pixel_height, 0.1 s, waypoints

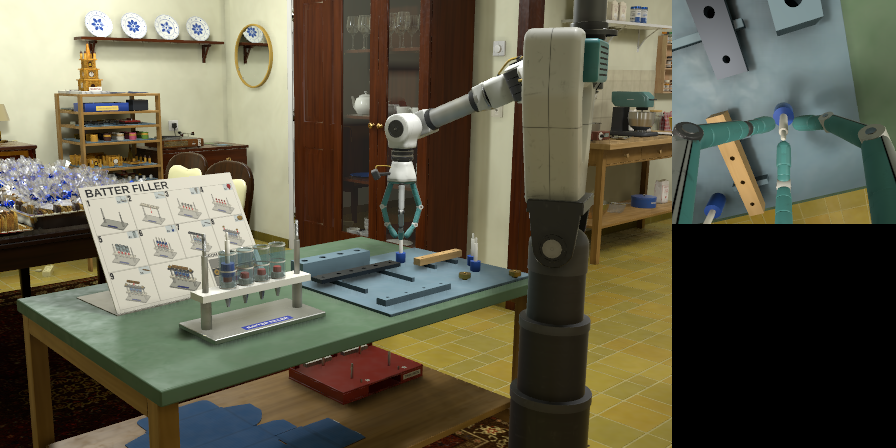R 179 421 2033, 0 100 0, 9 0 100, 21, tips 0 -17 199, 15 9 200, -15 8 199. Base. Camera 507, 0 19 98, 100 0 0

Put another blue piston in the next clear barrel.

R400237076500500501499t500501500i500500500m501500500 B500500500
